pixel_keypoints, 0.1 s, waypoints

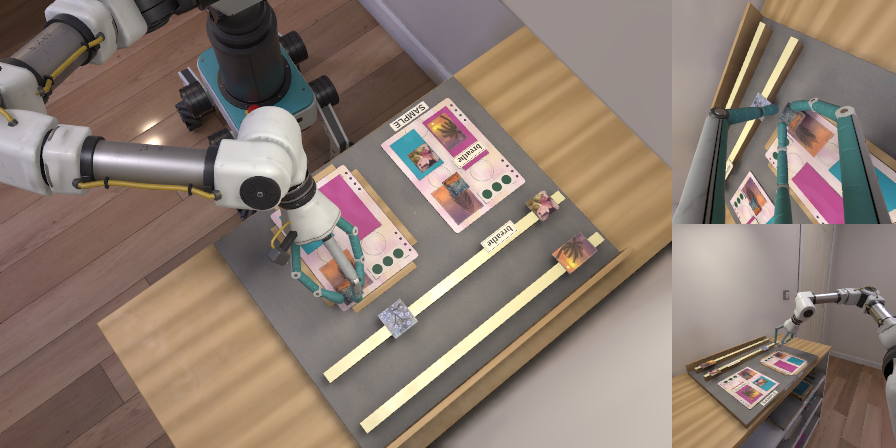R 24 105 932, 37 71 60, -48 -41 78, 25, tips 0 -16 198, 19 7 199, -19 7 199. Base. Camera 997, 0 -31 -95

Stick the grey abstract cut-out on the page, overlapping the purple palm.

R481475527515563531506550518t500500500i493500499m508499498 B500500500
